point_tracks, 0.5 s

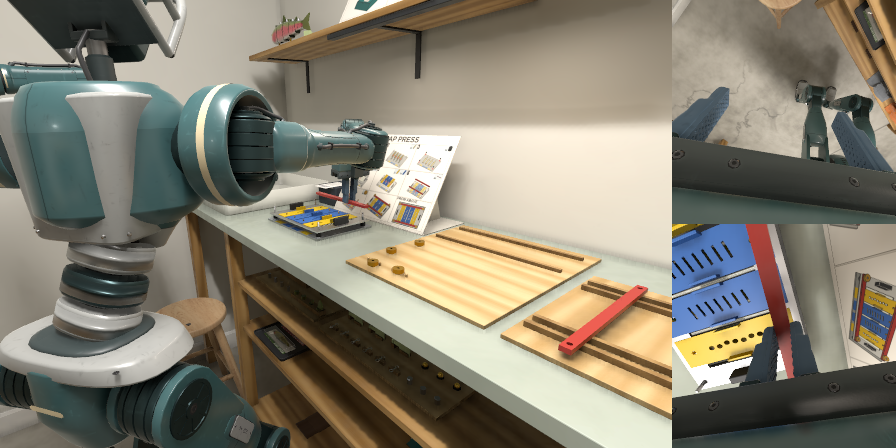R 40 -79 1154, -4 92 38, 85 -17 50, 15. L -614 -183 1042, 3 96 28, 96 5 -29, 110. Base. Camera 327, -3 -96 -28
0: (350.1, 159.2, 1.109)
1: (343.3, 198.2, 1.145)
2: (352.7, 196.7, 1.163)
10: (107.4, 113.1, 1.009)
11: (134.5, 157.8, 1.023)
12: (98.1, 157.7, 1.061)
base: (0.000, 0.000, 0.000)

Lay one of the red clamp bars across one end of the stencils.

0: (348.1, 162.9, 1.128)
1: (342.3, 201.0, 1.166)
2: (349.3, 199.7, 1.181)
10: (107.4, 113.1, 1.008)
11: (134.5, 157.7, 1.022)
12: (98.1, 157.7, 1.060)
